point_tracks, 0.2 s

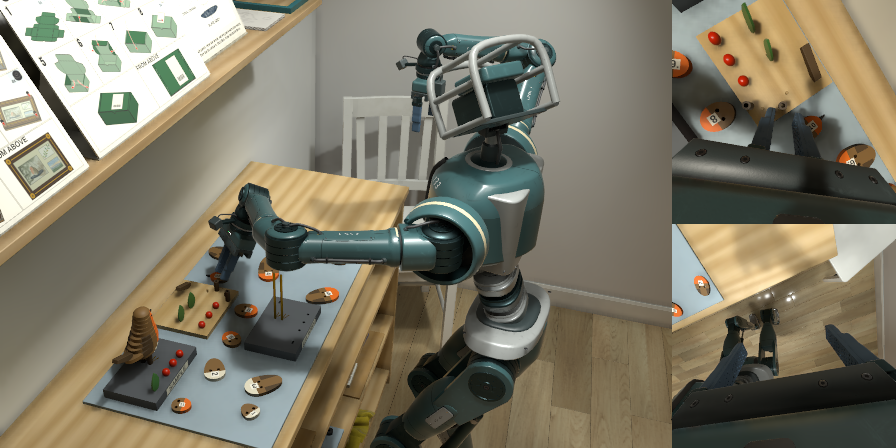R 237 -282 1959, -2 85 53, 45 -47 76, 110. L -280 118 1807, -41 87 29, -46 -47 75, 25. Base. Camera 1979, 2 -85 -53
0: (427.2, 75.3, 1.896)
1: (414.5, 126.9, 1.910)
2: (431.8, 109.6, 2.009)
10: (239.7, 228.7, 1.771)
11: (218.8, 265.8, 1.824)
12: (225.0, 275.3, 1.789)
base: (0.000, 0.000, 0.000)

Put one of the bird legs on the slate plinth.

0: (427.3, 75.3, 1.896)
1: (414.5, 126.9, 1.910)
2: (431.8, 109.6, 2.009)
10: (239.8, 230.1, 1.774)
11: (218.8, 267.2, 1.826)
12: (225.2, 276.7, 1.792)
